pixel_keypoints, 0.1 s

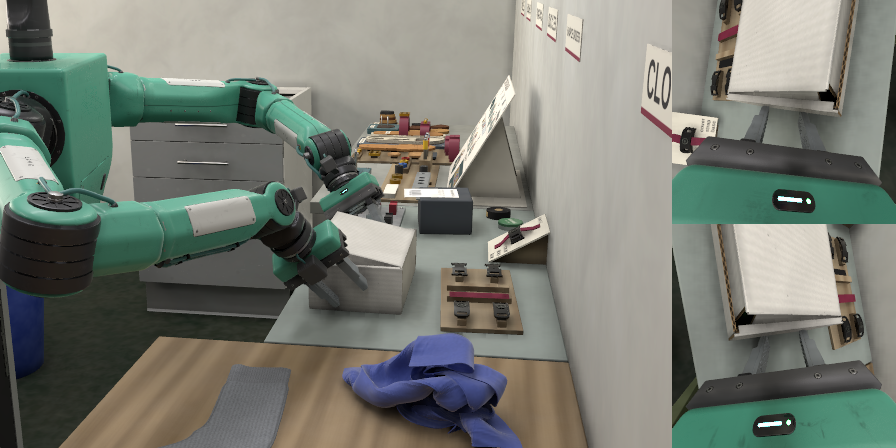R 17 104 1366, 59 60 55, 80 -51 -30, 44. L 68 33 1614, 40 85 -34, -81 50 30, 44. Base. Camera 513, 0 -96 -27

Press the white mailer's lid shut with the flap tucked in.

R464531501493611501526582501 L508445499520539499548513499 B500500500
